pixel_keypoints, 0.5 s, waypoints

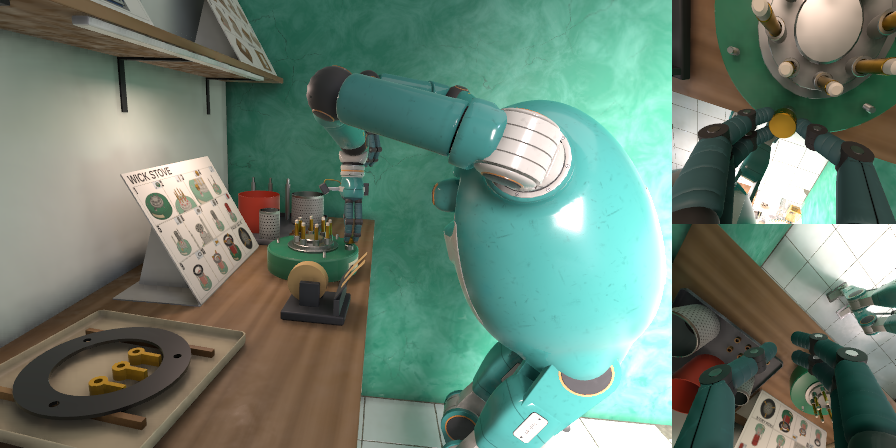R 90 -197 1342, -2 97 25, 64 20 -74, 15, tips 0 -16 145, 12 16 146, -12 15 147. L 36 28 1089, -3 99 12, -14 -13 98, 21, tips 0 20 145, 12 -18 147, -12 -18 146. Base. Camera 386, 4 -97 -24

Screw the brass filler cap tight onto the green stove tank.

R529346500t500499500i500500500m500500500 L514453503512522498513525512t500484494i500513496m500512496 B500500500
